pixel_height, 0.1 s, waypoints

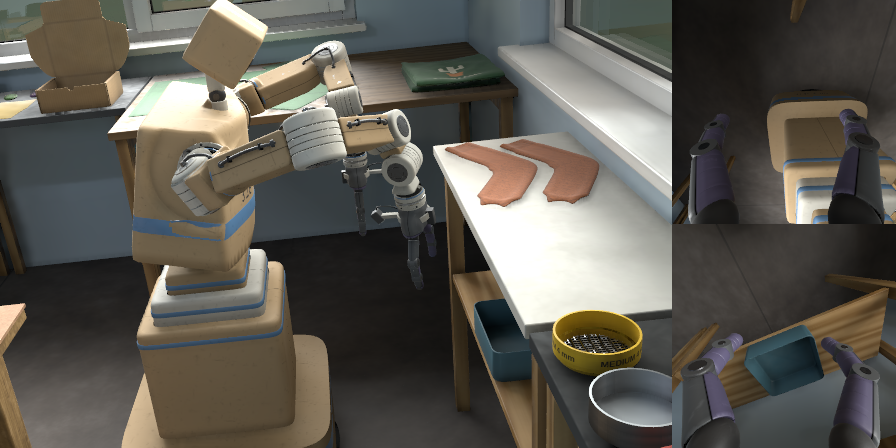R 111 717 1412, 15 98 11, 35 -16 92, 93, tips 0 -57 146, 0 53 147. L -15 775 1822, 0 100 0, 4 0 -100, 126, tips 0 75 146, 0 -74 147. Base. Camera 922, -4 40 92, 99 10 0

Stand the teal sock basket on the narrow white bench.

R430271192505516494489t500505500i500491500 L360218147 B500500501
